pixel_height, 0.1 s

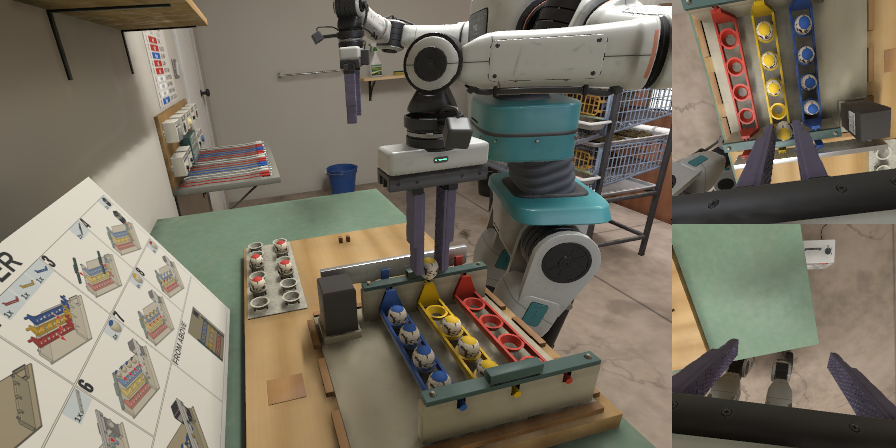R 39 149 1086, 0 100 0, 13 0 99, 128. L 110 274 485, 0 100 0, -98 0 -22, 25. Base. Camera 396, -3 39 92, 100 7 0

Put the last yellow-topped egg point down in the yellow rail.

R354114247500500500500 L436291079500500499497 B500500500
